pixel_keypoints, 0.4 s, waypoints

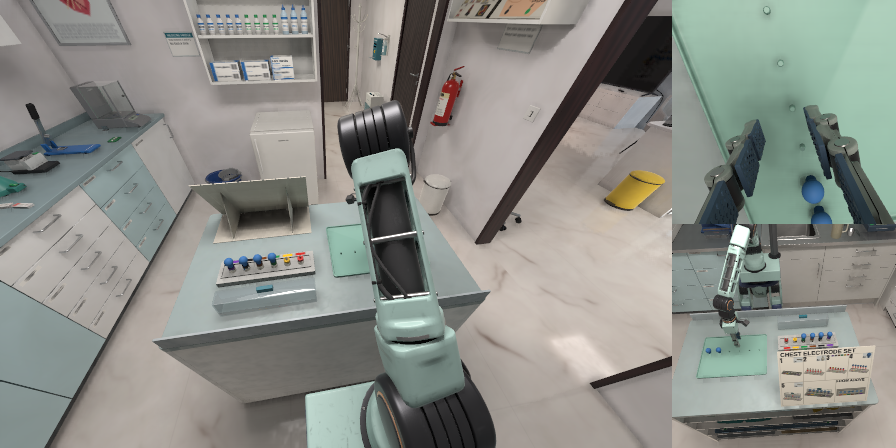R 128 46 853, 0 74 68, -16 -67 73, 42. Base. Camera 1573, 0 -73 -68

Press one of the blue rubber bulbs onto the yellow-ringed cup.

R568479539565522537558506535 B500500500
